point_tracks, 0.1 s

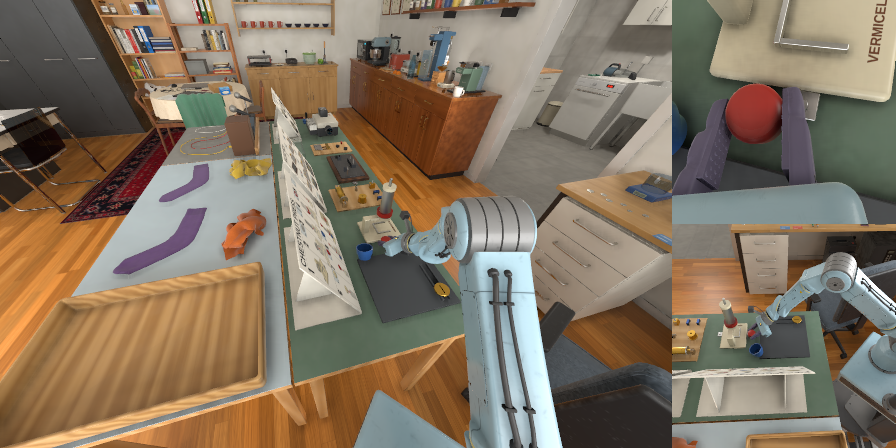R 197 55 825, -47 -6 88, 84 -36 42, 36. Base. Camera 1425, 0 -74 -67
0: (413.9, 242.4, 0.719)
1: (382.9, 240.9, 0.813)
2: (394.1, 234.9, 0.837)
base: (0.000, 0.000, 0.000)

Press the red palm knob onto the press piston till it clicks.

0: (417.4, 233.1, 0.698)
1: (388.6, 230.9, 0.799)
2: (392.6, 228.7, 0.808)
